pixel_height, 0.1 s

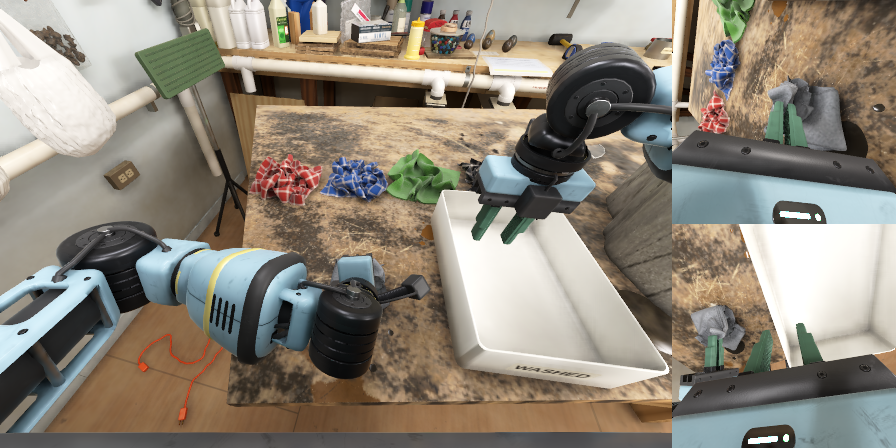R 247 300 260, -1 100 0, 99 1 -17, 34. L 57 413 254, 23 65 72, 11 72 -68, 5. Base. Head 0 47. Camera 483, 0 73 68, 100 0 0

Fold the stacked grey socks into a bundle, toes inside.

R492232183 L365284055508496501499 B500500500 E500501
